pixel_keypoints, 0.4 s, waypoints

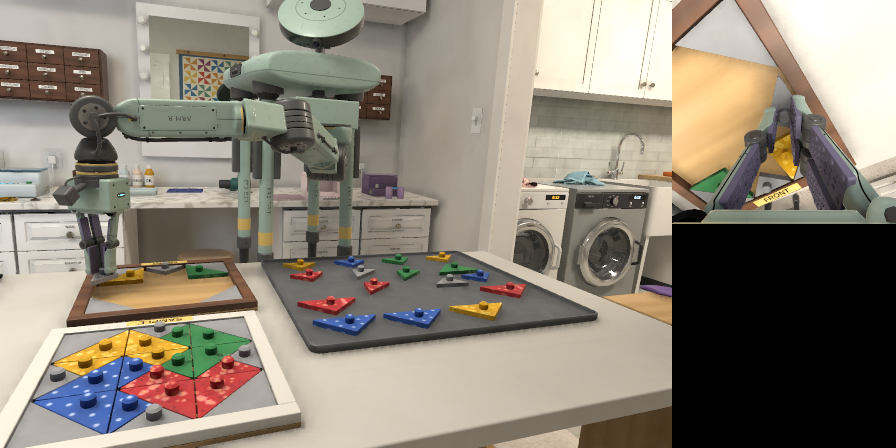R -405 66 774, -3 98 19, -98 -7 19, 13. Base. Camera 293, 4 -98 -19

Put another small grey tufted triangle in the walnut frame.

R263455501273557502262556499 B500500500
